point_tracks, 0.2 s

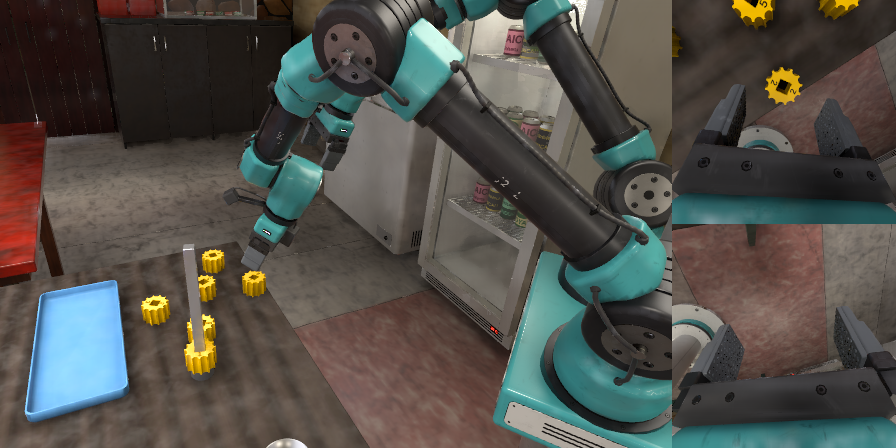R -40 -165 1059, -42 76 50, -42 -65 63, 94. L -157 58 952, -45 74 50, 25 -43 86, 72. Camera 602, 5 -88 -46
0: (339.7, 104.6, 0.999)
1: (327.9, 165.1, 1.023)
2: (308.1, 137.9, 1.095)
10: (282.0, 207.3, 0.891)
11: (267.4, 240.7, 0.991)
12: (249.8, 262.4, 0.912)

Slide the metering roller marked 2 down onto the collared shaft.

10: (280.4, 213.3, 0.899)
11: (266.0, 245.7, 0.999)
12: (248.4, 267.7, 0.920)
